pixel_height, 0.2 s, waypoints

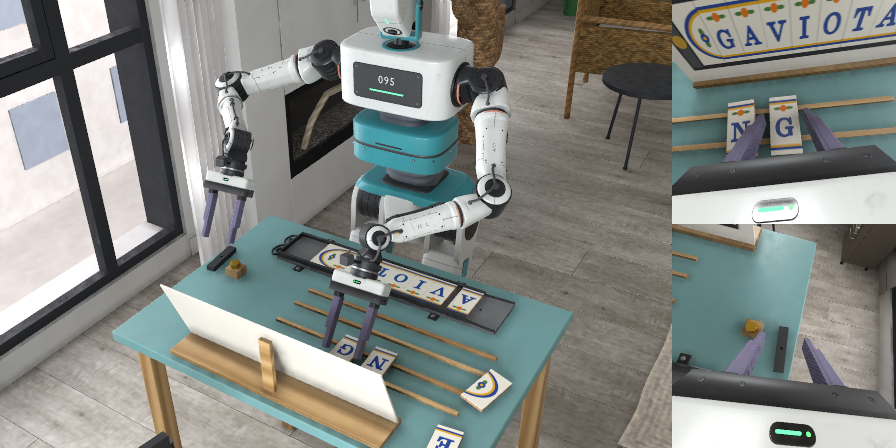R -355 1088 1722, -25 84 -49, -89 0 46, 70. L -28 1138 1315, -31 79 -53, -86 0 51, 70. Base. Camera 1168, -2 52 85, 100 4 0

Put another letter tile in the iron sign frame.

R217235080500500500500 L342348026 B500500500
